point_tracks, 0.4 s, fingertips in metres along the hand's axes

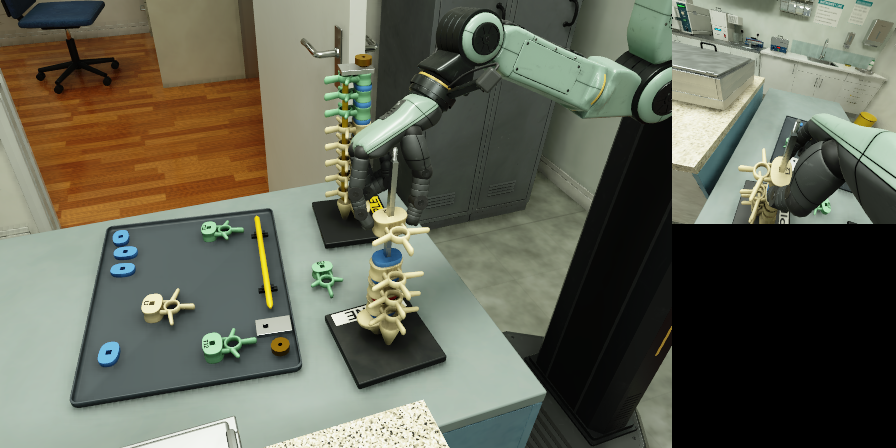R 73 -12 743, 7 97 25, -99 9 -9, 26, tips 20 25 149, 20 87 150, 8 54 76, -14 52 67. Base. Camera 686, 0 -80 -60
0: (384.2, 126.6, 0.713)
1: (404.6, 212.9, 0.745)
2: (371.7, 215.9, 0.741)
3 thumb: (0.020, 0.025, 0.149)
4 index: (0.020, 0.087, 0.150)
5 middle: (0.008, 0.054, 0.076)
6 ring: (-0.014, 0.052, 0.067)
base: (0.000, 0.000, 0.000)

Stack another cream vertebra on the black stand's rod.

0: (383.0, 156.2, 0.740)
1: (397.0, 238.9, 0.771)
2: (375.6, 240.8, 0.769)
3 thumb: (0.021, 0.040, 0.146)
4 index: (0.022, 0.073, 0.147)
6 ring: (-0.013, 0.052, 0.067)
